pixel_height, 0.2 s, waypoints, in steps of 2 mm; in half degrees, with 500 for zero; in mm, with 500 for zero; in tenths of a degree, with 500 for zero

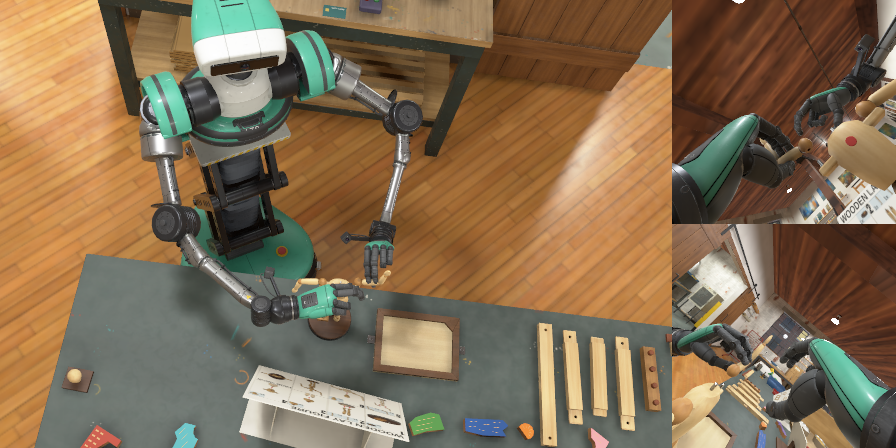R 208 1678 605, 79 61 7, 59 -79 18, 62, tips 15 8 125, 23 85 125, 7 85 125, -10 40 66, -22 39 60. L 277 1715 678, -4 -3 -100, 26 97 -4, 10, tips 15 -33 124, 24 -58 126, 6 -58 125, -10 -43 56, -22 -42 51. Base. Camera 2926, 9 90 44, 99 -11 0

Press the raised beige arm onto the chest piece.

R347300624500502500501t500500500i500500500m500500500r500500500l500500500 L372279606501500501490t500486496i499507498m500506498r500500500l500500500 B500500501
